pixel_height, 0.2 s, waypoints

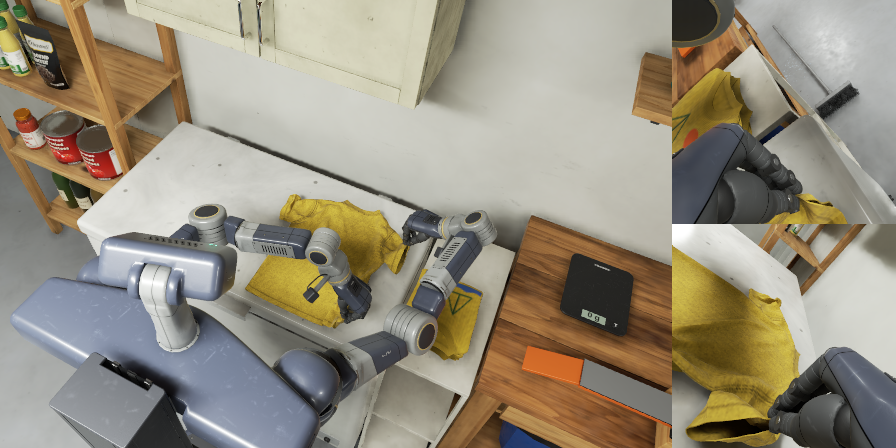R 260 1127 868, -18 97 15, -75 -23 62, 0, tips 15 44 125, 21 52 126, 6 47 125, -13 47 121, -28 49 110. L 90 1161 652, -13 99 7, -89 -15 43, 0, tips 14 -41 126, 23 -52 126, 5 -52 127, -13 -47 122, -28 -48 109. Base. Camera 1211, 4 77 63, 100 -5 0

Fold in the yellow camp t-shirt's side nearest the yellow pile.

R403235100499500500500t504534483i499479490m499491495r500500500l500501500 L343312058497500496500t505463483i495522490m500511494r500500500l500500500 B500500500
